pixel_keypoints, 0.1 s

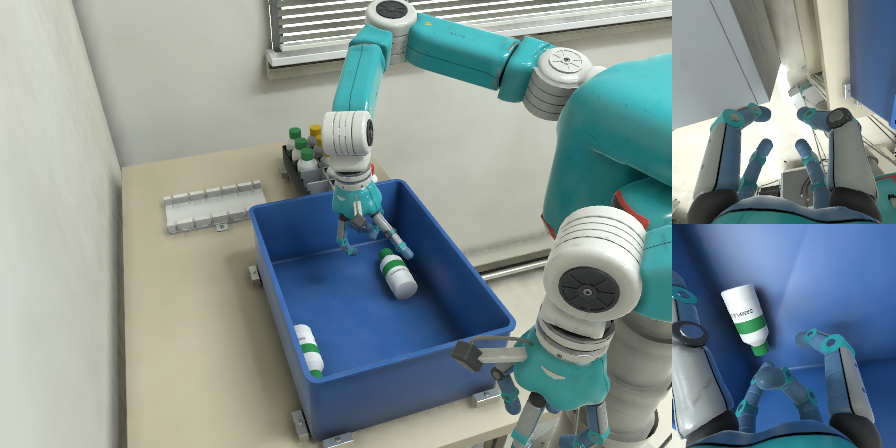R 47 31 961, 14 80 58, -72 -32 61, 71, tips 0 -102 103, 25 0 123, 0 -17 79, -25 0 123. L 207 200 550, 2 80 60, -72 -40 57, 43, tips 0 28 123, 28 0 123, 0 -28 123, -28 0 123. Base. Camera 693, -1 -80 -60

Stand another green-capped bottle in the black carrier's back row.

R517436513547535502518501520t500500500i500500501m500500500r501500500 L729675500676768498729820502t500500500i500500500m500500500r500500500 B500500500
